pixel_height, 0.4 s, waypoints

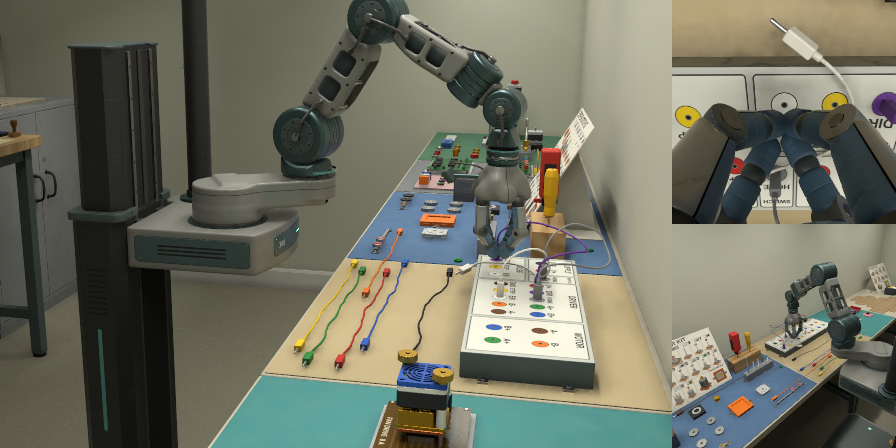R 305 432 1536, 0 100 0, 84 0 54, 1, tips 0 -10 158, 11 0 159, 0 10 159, -17 0 156. Base. Camera 525, 0 24 97, 100 -1 0

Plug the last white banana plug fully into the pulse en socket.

R496247093500500500499t500505498i491500496m500492497r502500499 B500500500
